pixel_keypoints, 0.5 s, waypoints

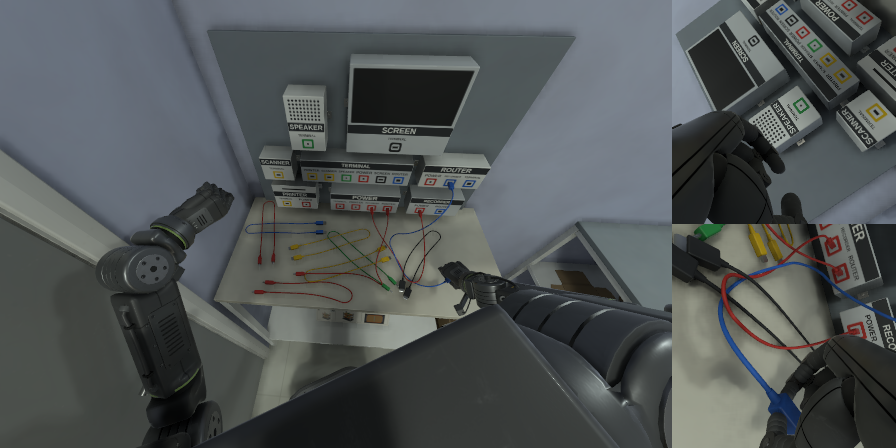R 374 185 743, 31 45 84, -47 -69 54, 5, tips 15 26 91, 15 50 92, 6 37 56, -8 35 49, -18 34 45. L -272 -63 479, -42 -60 68, -91 33 -26, 10, tips 14 -23 90, 14 -56 91, 6 -36 62, -8 -33 55, -18 -33 50. Base. Head -22 52. Camera 1594, 0 -61 -79

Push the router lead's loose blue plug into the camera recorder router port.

R615567500612584504609579496t501507498i501494497m500500497r500500498l500501499 L375506500363459498381450501t500500500i500500500m500500500r500500500l501500499 B500500500
